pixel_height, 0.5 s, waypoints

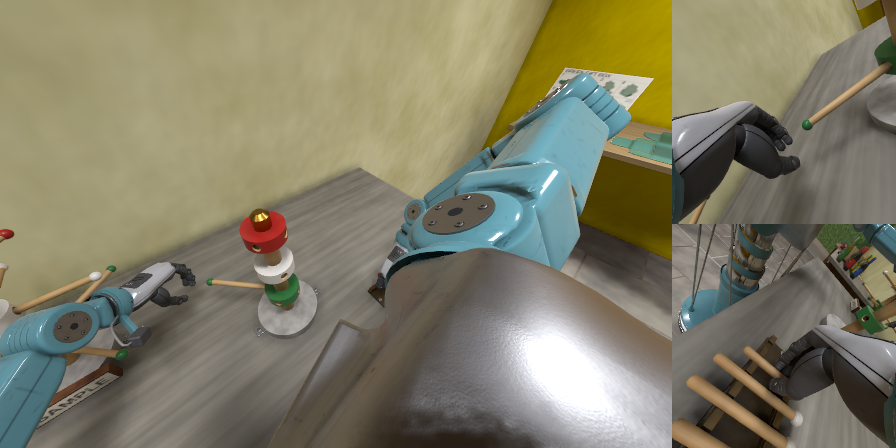R 158 566 341, 8 99 7, -76 11 -64, 13, tips 15 33 124, 21 60 126, 4 61 126. L -354 478 272, 8 96 27, -4 28 -96, 20, tips 15 -29 124, 21 -64 125, 4 -64 125. Base. Head -60 44. Camera 596, 0 69 72, 100 0 0

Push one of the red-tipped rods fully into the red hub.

R391282036500500500487t501509498i500492498m500496499 L161269224526497497499t500500500i500500500m500499500 B500500500
